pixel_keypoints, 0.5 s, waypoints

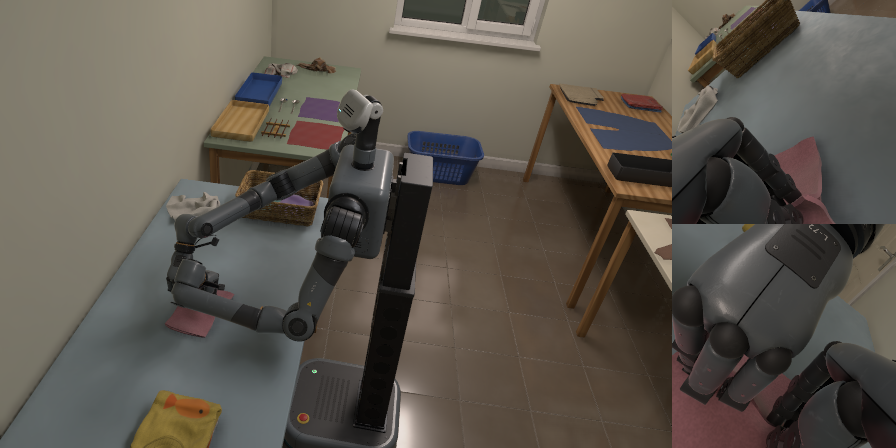R -488 224 1766, -8 81 58, -20 55 -81, 0, tips 16 35 124, 24 51 125, 6 50 126, -13 47 121. L -402 239 1752, -9 81 58, -12 57 -81, 1, tips 17 -33 124, 24 -50 125, 6 -51 126, -13 -49 121. Base. Camera 2098, 9 -82 -57

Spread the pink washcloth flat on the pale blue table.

R342540469347581470344587470t504530487i499482492m500488494r500500500 L370549469372596473373592469t504469487i498519491m500511494r501501500 B500500500
